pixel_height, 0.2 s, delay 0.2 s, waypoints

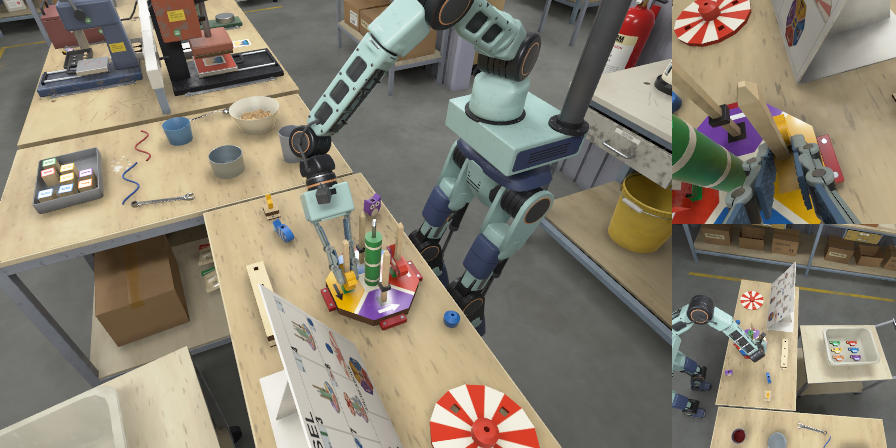R -2 673 572, 24 76 -61, -93 0 -36, 18. Base. Camera 743, -2 68 73, 100 3 0

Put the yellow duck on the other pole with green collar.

R345271070499500501510 B500500500
